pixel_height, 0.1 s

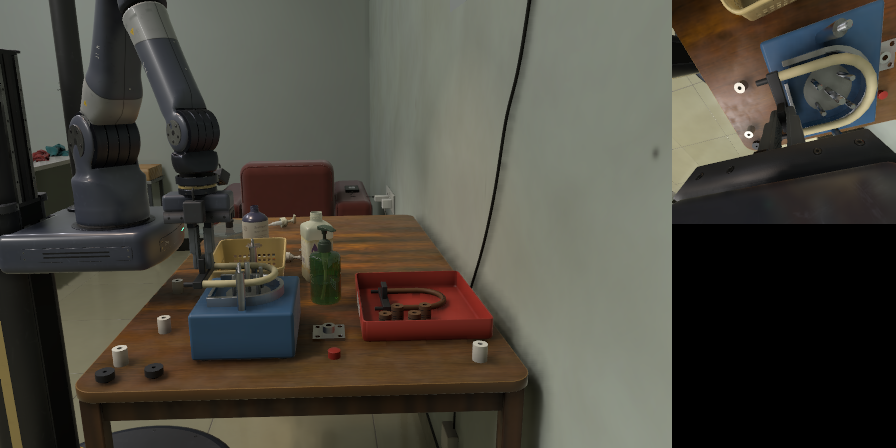R -236 267 886, 0 100 0, 100 0 2, 10. Base. Camera 414, 0 23 97, 100 2 0

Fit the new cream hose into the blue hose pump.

R203262143500500500490 B500500500
